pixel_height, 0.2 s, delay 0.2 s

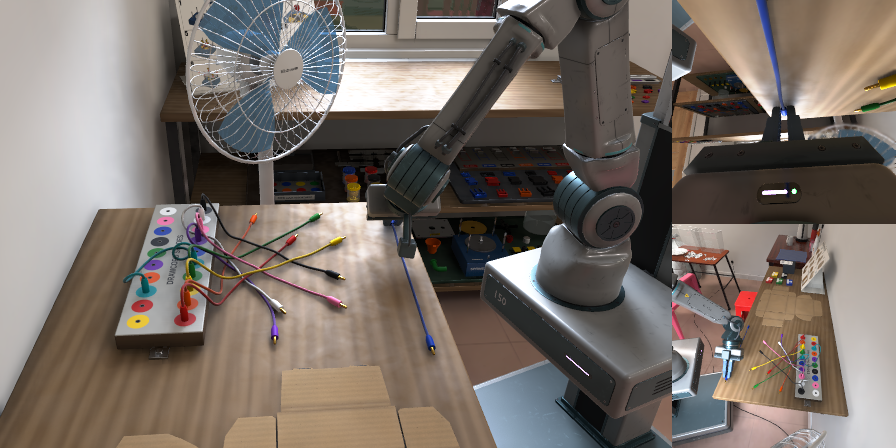R 111 529 939, -6 71 70, -100 0 -8, 9. Camera 545, 1 50 87, 100 -2 0

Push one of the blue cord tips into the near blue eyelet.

R388212028496502502491
